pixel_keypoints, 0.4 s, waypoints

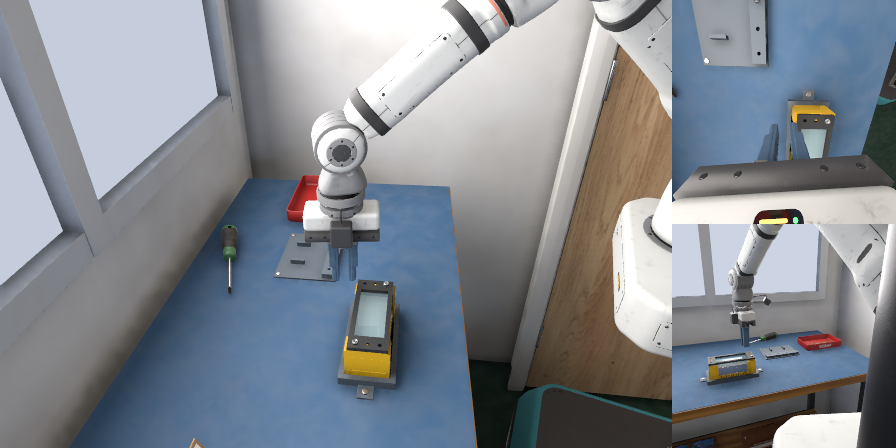R 13 76 764, 4 84 54, 100 -2 -5, 15. Camera 1371, -3 -84 -54

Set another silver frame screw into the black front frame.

R498442638494535613508522639
